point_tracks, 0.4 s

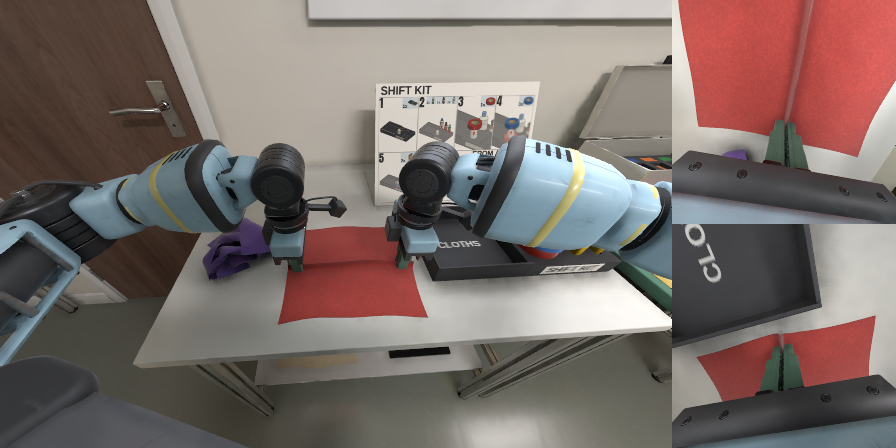R 136 77 466, 1 73 69, 2 69 -73, 3. L -79 83 459, 0 73 69, 3 69 -73, 2. Base. Head 14 43. Camera 387, 0 -73 -68
0: (414.2, 217.0, 0.383)
1: (399.4, 255.7, 0.474)
2: (401.9, 264.5, 0.457)
10: (288.0, 220.4, 0.377)
11: (295.9, 267.9, 0.451)
12: (296.9, 259.1, 0.468)
base: (0.000, 0.000, 0.000)
head: (0.244, 0.751)

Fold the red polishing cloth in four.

0: (416.8, 199.4, 0.371)
1: (400.9, 242.2, 0.463)
2: (404.0, 251.9, 0.444)
10: (286.4, 204.7, 0.368)
11: (294.6, 255.7, 0.442)
12: (295.7, 247.4, 0.458)
